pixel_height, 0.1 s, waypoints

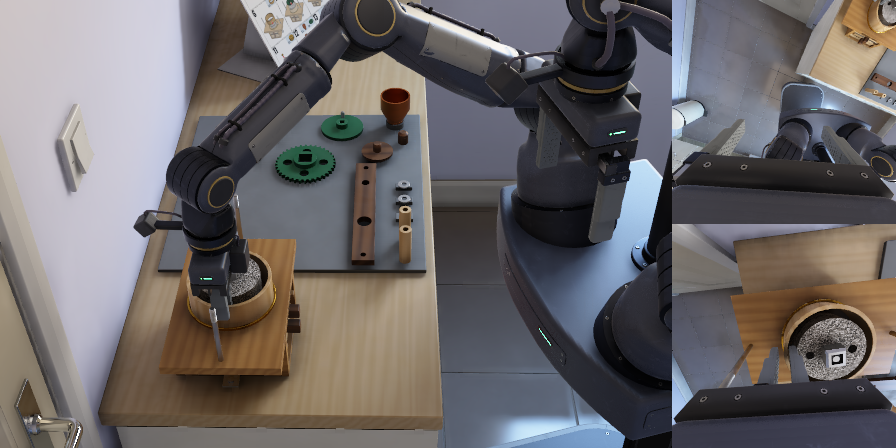R -194 932 925, 0 100 0, 6 0 100, 14. L 211 577 719, 0 100 0, -25 0 97, 110. Base. Camera 1070, -2 65 76, 100 4 0

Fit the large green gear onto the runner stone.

R227274178500500500495 L572189493500500500500 B501500500
